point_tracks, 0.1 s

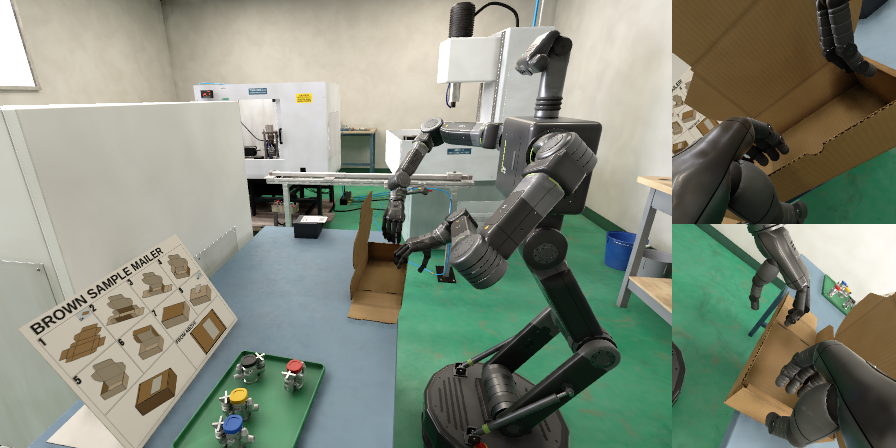R 233 54 1316, 1 96 29, -28 29 -92, 30, tips 15 24 125, 21 70 126, 4 70 125, -12 70 121, -27 72 109. L 247 140 1161, -21 90 38, 96 27 -9, 57, tips 15 -11 124, 21 -83 125, 4 -83 125, -12 -83 121, -28 -86 109. Base. Camera 1409, -2 -94 -34
0: (398.0, 206.6, 1.281)
1: (397.5, 235.2, 1.339)
2: (395.9, 239.5, 1.293)
3: (0.015, 0.024, 0.125)
4: (0.021, 0.070, 0.126)
5: (0.004, 0.070, 0.125)
6: (-0.012, 0.070, 0.121)
7: (-0.027, 0.072, 0.109)
10: (420.0, 232.8, 1.116)
11: (420.3, 268.1, 1.157)
12: (397.7, 261.7, 1.164)
13: (0.015, -0.011, 0.124)
14: (0.021, -0.083, 0.125)
15: (0.004, -0.083, 0.125)
16: (-0.012, -0.083, 0.121)
17: (-0.028, -0.086, 0.109)
base: (0.000, 0.000, 0.000)

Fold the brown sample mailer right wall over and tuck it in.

0: (398.0, 206.6, 1.280)
1: (397.5, 235.3, 1.338)
2: (395.9, 239.6, 1.292)
4: (0.021, 0.070, 0.125)
7: (-0.027, 0.071, 0.109)
10: (421.9, 239.6, 1.121)
11: (422.1, 274.4, 1.162)
12: (399.5, 268.0, 1.170)
16: (-0.012, -0.082, 0.121)
